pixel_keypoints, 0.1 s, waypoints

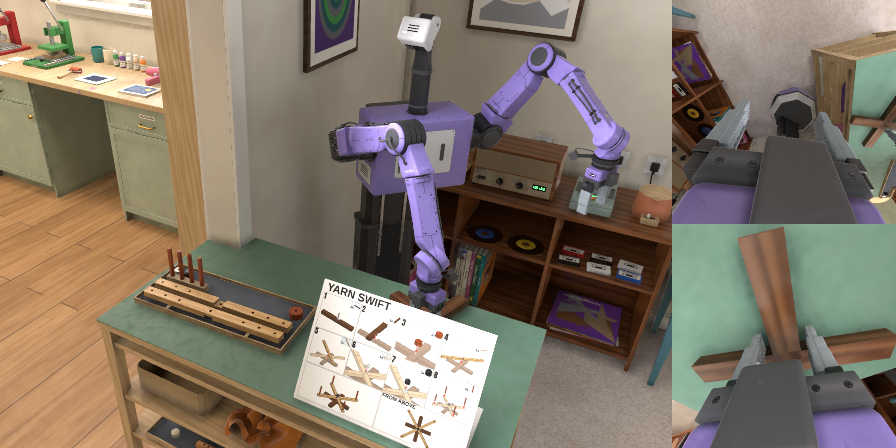R 248 278 1640, -3 87 50, -67 -39 63, 58. L 755 -57 1701, -3 87 49, -78 29 -56, 94. Base. Camera 1075, 3 -87 -50

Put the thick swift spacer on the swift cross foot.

R580579490588640493564623489 L764413500743477500763461499 B500500500
